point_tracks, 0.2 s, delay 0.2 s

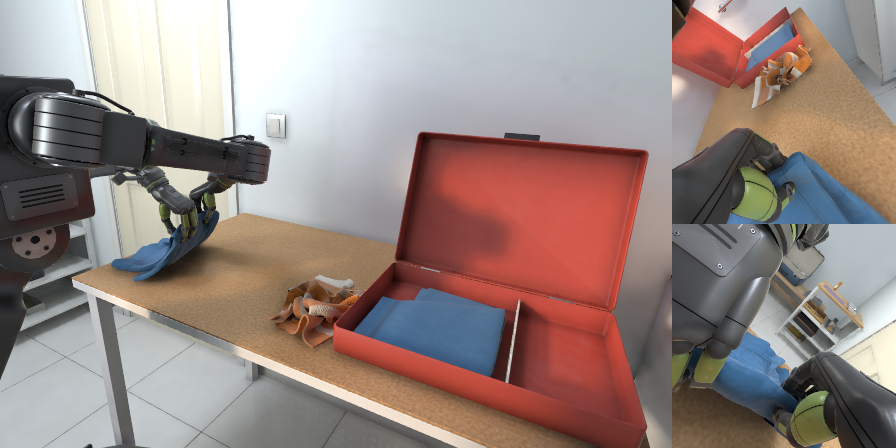R -401 -11 1180, -11 94 33, -96 -19 22, 5, tips 15 40 122, 20 60 125, 4 62 124, -12 61 121, -28 59 109. L -422 35 1047, -6 94 33, -98 -12 18, 3, tips 16 -42 121, 22 -60 125, 4 -60 125, -12 -58 123, -28 -58 110. Base. Camera 501, 4 -94 -33
0: (201.8, 180.7, 1.140)
1: (205.7, 220.2, 1.177)
2: (198.3, 218.6, 1.183)
3: (0.015, 0.040, 0.122)
4: (0.020, 0.060, 0.125)
5: (0.004, 0.062, 0.124)
6: (-0.012, 0.061, 0.121)
7: (-0.028, 0.059, 0.109)
10: (173.6, 192.6, 1.007)
11: (173.3, 235.5, 1.049)
12: (181.0, 236.5, 1.045)
13: (0.016, -0.042, 0.121)
14: (0.022, -0.060, 0.125)
15: (0.004, -0.060, 0.125)
16: (-0.012, -0.058, 0.123)
17: (-0.028, -0.058, 0.110)
base: (0.000, 0.000, 0.000)

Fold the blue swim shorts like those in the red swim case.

0: (192.8, 160.3, 1.125)
1: (196.2, 200.8, 1.163)
2: (190.4, 199.6, 1.168)
3: (0.019, 0.062, 0.112)
4: (0.020, 0.045, 0.119)
5: (0.004, 0.056, 0.122)
6: (-0.012, 0.057, 0.120)
10: (161.8, 169.3, 0.994)
11: (163.0, 214.0, 1.035)
12: (169.8, 214.8, 1.031)
13: (0.019, -0.062, 0.112)
14: (0.020, -0.045, 0.120)
15: (0.004, -0.053, 0.122)
16: (-0.012, -0.055, 0.122)
17: (-0.028, -0.057, 0.110)
